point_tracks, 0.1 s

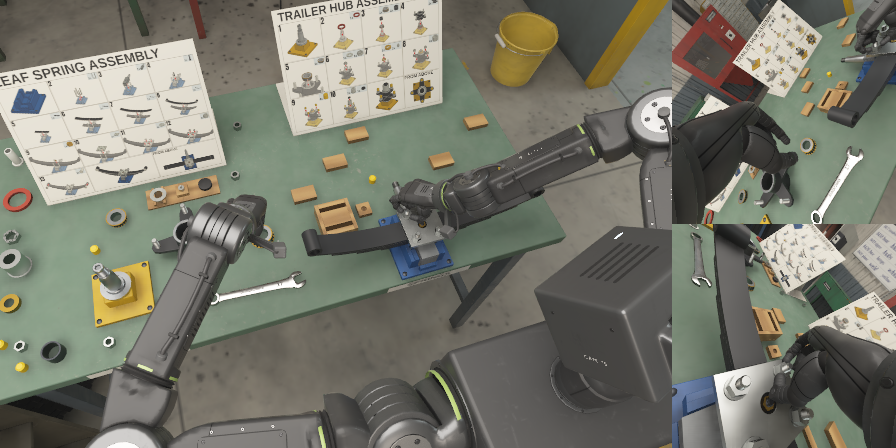R 151 -20 1036, -10 44 89, -83 -53 17, 7, tips 14 25 91, 15 53 92, 5 37 62, -8 34 55, -18 33 50. L -137 14 851, -3 48 88, -13 87 -48, 6, tips 12 -26 104, 13 -52 105, 5 -36 63, -8 -34 56, -18 -33 50. Base. Camera 988, 3 -48 -88
0: (419.5, 185.0, 0.929)
1: (410.4, 217.0, 1.034)
2: (399.7, 210.4, 1.038)
3: (0.014, 0.025, 0.091)
4: (0.015, 0.053, 0.092)
5: (0.005, 0.037, 0.062)
6: (-0.008, 0.034, 0.055)
7: (-0.018, 0.033, 0.050)
10: (249.1, 194.9, 0.745)
11: (256.0, 237.2, 0.845)
12: (259.0, 224.6, 0.857)
13: (0.012, -0.026, 0.104)
14: (0.013, -0.052, 0.105)
15: (0.005, -0.036, 0.063)
16: (-0.008, -0.034, 0.056)
17: (-0.018, -0.033, 0.050)
base: (0.000, 0.000, 0.000)

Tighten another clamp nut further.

0: (419.3, 185.9, 0.930)
1: (410.2, 217.7, 1.034)
2: (399.8, 211.4, 1.039)
3: (0.015, 0.028, 0.088)
4: (0.016, 0.047, 0.089)
5: (0.005, 0.036, 0.063)
7: (-0.017, 0.033, 0.050)
10: (249.1, 194.9, 0.745)
11: (256.0, 237.3, 0.844)
12: (258.9, 224.6, 0.857)
13: (0.012, -0.026, 0.105)
14: (0.012, -0.052, 0.105)
15: (0.005, -0.036, 0.062)
16: (-0.008, -0.034, 0.055)
17: (-0.017, -0.033, 0.050)
base: (0.000, 0.000, -0.001)
